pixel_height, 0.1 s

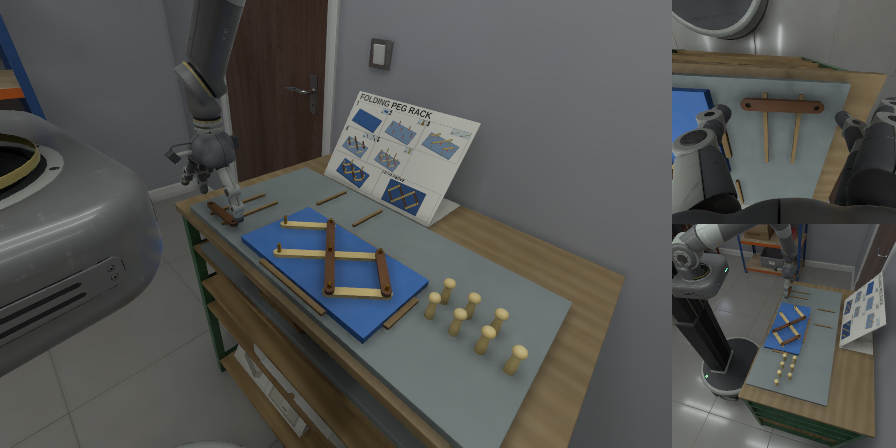R -268 420 709, -1 100 1, -71 -1 70, 146, tips 0 -86 176, 30 122 159, 0 84 178, -30 125 157. Base. Camera 493, 4 56 83, 100 -6 0

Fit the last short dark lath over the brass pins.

R218199071500500500499t500500500i500503497m500500500r500501500 B500500500
